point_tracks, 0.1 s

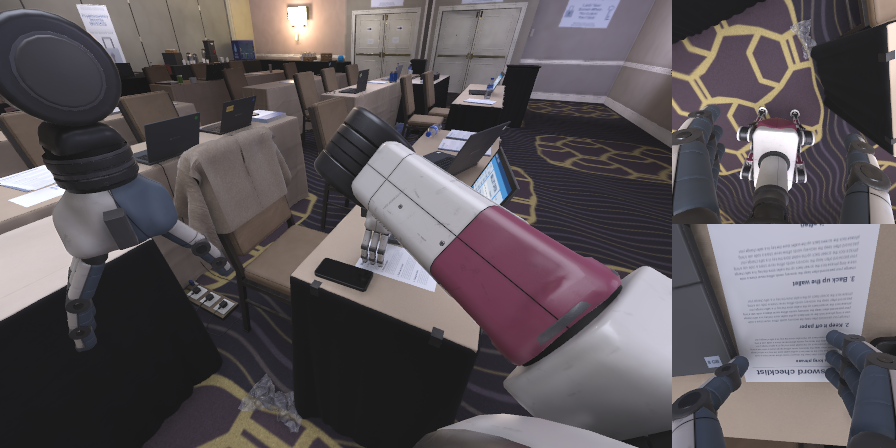R 126 69 796, 3 79 62, -44 57 -70, 83, tips 0 -48 145, 23 53 147, 0 53 147, -23 54 147. L -213 81 331, 0 83 55, 80 -33 50, 126, tips 0 76 145, 23 -74 147, 0 -74 147, -23 -74 147. Camera 520, 0 -83 -55
0: (381.1, 213.2, 0.721)
1: (383.8, 235.9, 0.832)
2: (372.1, 258.2, 0.760)
3: (0.000, -0.048, 0.145)
4: (0.023, 0.053, 0.147)
5: (0.000, 0.053, 0.147)
6: (-0.023, 0.054, 0.147)
10: (114.9, 203.3, 0.265)
11: (220.0, 265.0, 0.368)
12: (83.1, 320.6, 0.294)
13: (0.000, 0.076, 0.145)
14: (0.023, -0.074, 0.147)
15: (0.000, -0.074, 0.147)
16: (-0.023, -0.074, 0.147)

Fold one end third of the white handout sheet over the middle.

0: (381.4, 214.4, 0.728)
1: (385.3, 234.6, 0.846)
2: (371.1, 262.0, 0.756)
3: (0.000, -0.064, 0.145)
4: (0.023, 0.064, 0.146)
5: (0.000, 0.062, 0.146)
6: (-0.023, 0.064, 0.146)
10: (116.0, 202.8, 0.266)
11: (220.4, 264.5, 0.369)
12: (84.1, 319.8, 0.296)
